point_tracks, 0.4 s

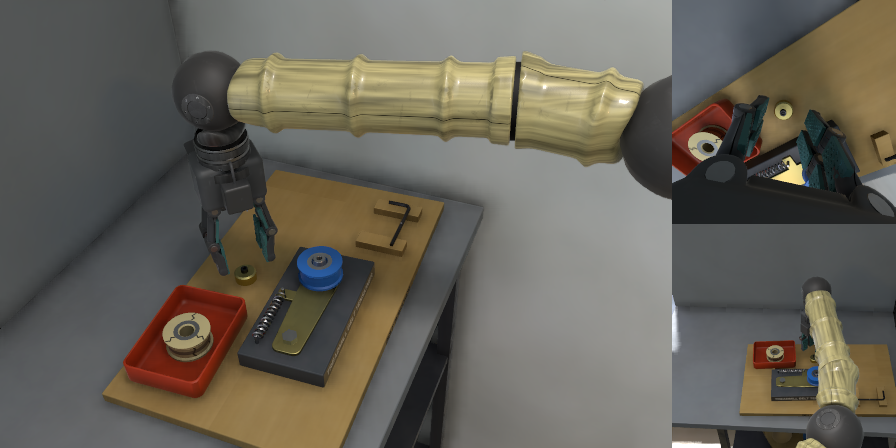R -125 31 892, 5 77 64, 92 -28 26, 50. Camera 660, -5 -77 -64
0: (226.5, 172.0, 0.815)
1: (215.0, 253.9, 0.883)
2: (265.7, 238.7, 0.901)

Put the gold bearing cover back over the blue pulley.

0: (226.8, 177.4, 0.820)
1: (214.9, 257.9, 0.888)
2: (265.3, 242.8, 0.906)
